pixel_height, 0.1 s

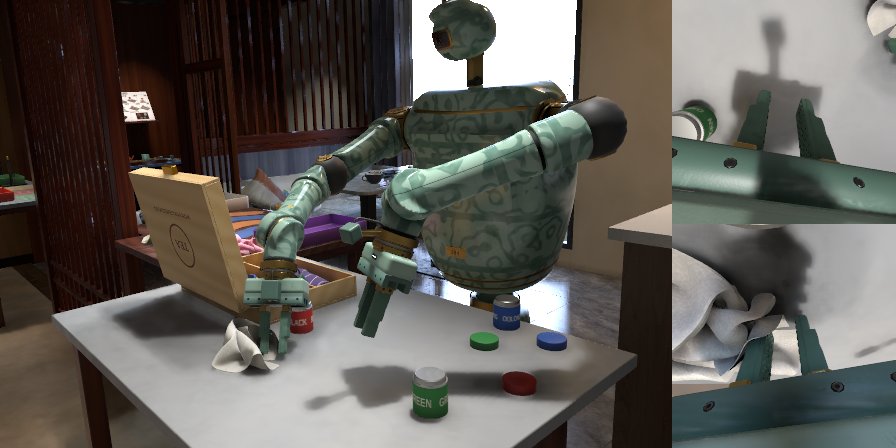R -131 418 936, -7 88 -47, 98 -2 -19, 23. L 31 337 823, -37 92 -12, -29 1 96, 27. Base. Camera 437, -1 21 98, 100 5 0

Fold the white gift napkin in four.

R273346019500500500496 B500500500
